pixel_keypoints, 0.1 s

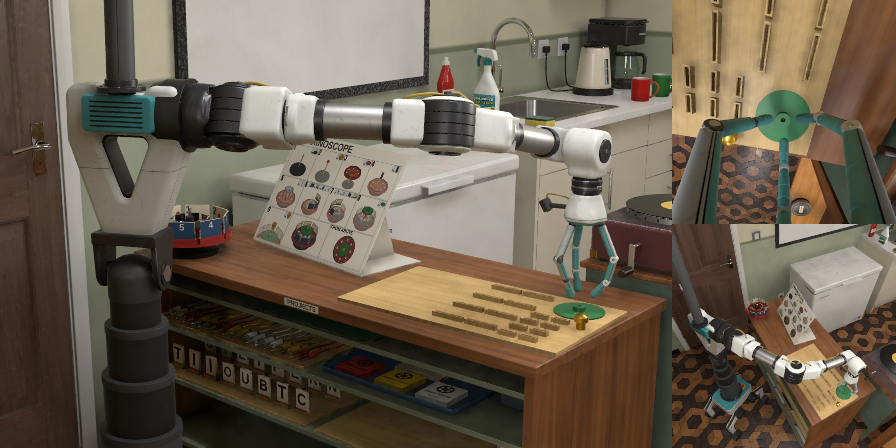R 496 134 2171, 1 97 25, 86 -13 50, 39, tips 0 -26 199, 23 13 199, -22 13 199. Base. Camera 1543, 0 -97 -25

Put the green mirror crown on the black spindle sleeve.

R745514500730603500754595501t500500500i500500500m500500500 B500500500
